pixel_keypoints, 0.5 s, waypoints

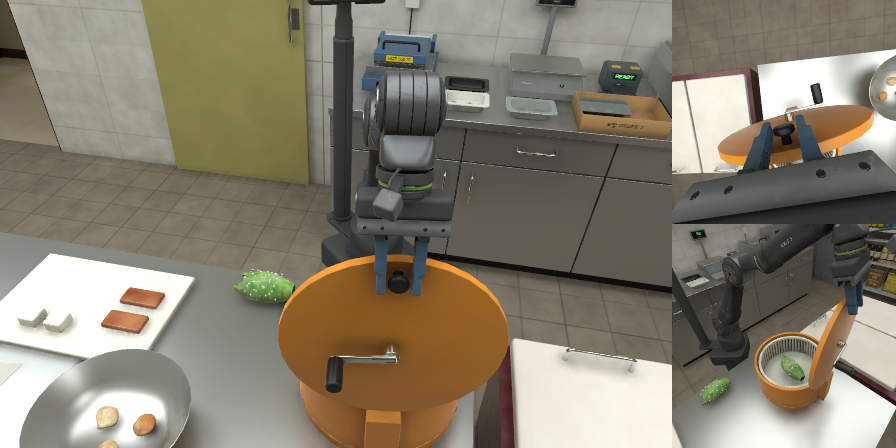R 80 76 656, -2 94 33, -100 -4 5, 34. Camera 951, 0 -80 -60

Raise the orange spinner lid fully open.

R567432485588574481534570482
